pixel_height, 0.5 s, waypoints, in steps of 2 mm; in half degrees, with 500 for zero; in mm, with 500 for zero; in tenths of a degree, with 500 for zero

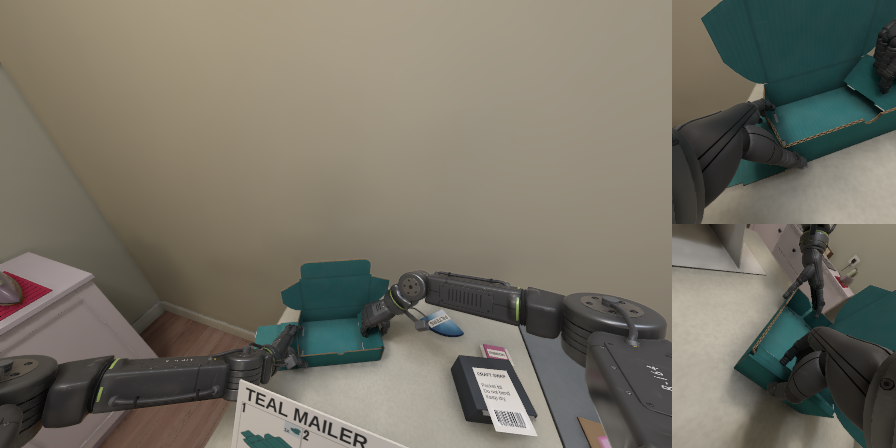R 105 600 349, 4 100 0, -100 4 -6, 16, tips 13 19 104, 13 58 105, 6 37 59, -8 34 53, -17 33 48. L -89 615 296, 50 87 2, 15 -6 -99, 81, tips 19 -17 108, 22 -112 88, 2 -116 88, -11 -111 88, -26 -105 70. Base. Camera 1449, 0 55 83, 100 0 0

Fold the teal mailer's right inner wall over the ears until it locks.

R373333424500500491499i500500500m500500500r500500500l500500500 L301356417500500500486t496492500i498500500m501502501r500500500l500500500 B500500500
